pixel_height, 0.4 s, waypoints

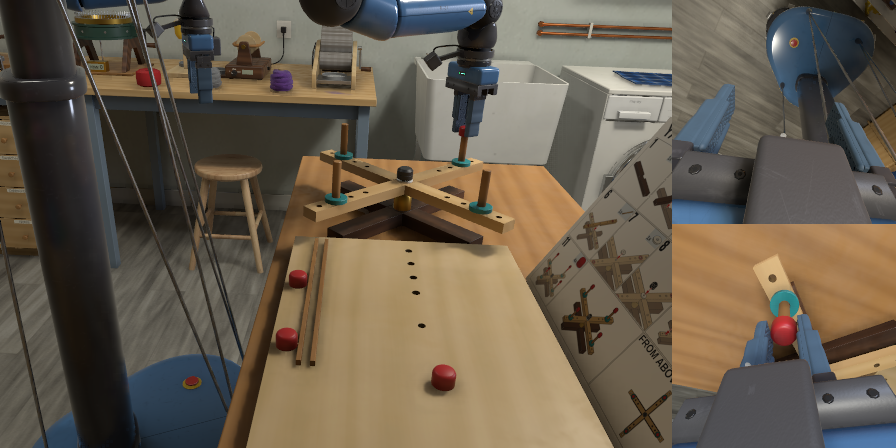R 266 286 1090, 0 100 1, 47 0 -88, 27. L -284 262 1225, 0 100 0, 39 0 -92, 94. Base. Camera 438, 1 42 91, 100 -3 0

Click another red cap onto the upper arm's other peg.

R464127152500500500515 L200091176 B500500500
